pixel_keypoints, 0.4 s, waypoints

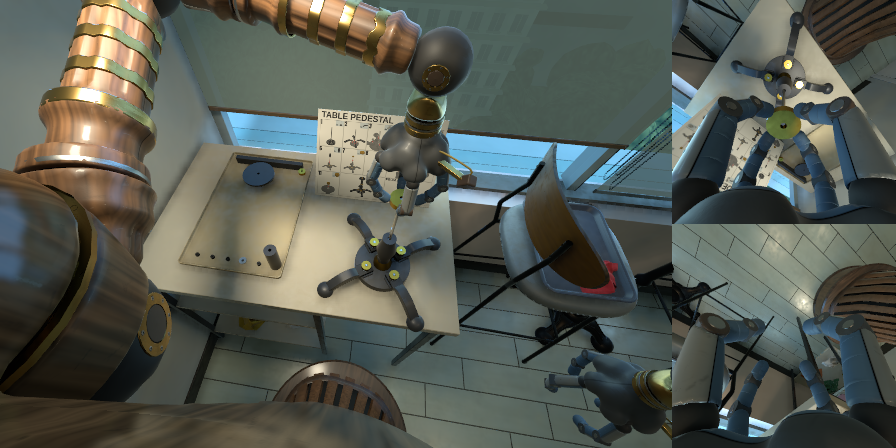R 558 394 659, 0 55 84, -95 -26 17, 80, tips 0 -50 179, 50 0 179, 0 50 179, -50 0 179. L 143 -58 617, 2 55 83, -13 83 -55, 47, tips 0 33 179, 34 1 178, 0 -33 178, -33 1 178. Base. Camera 1702, 0 -55 -84

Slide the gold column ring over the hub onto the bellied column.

R782749500761764501717743499i500500500m500500500r500500500 L579419527561484544563455522t500491496i487504494m501507497r509502496 B500500500
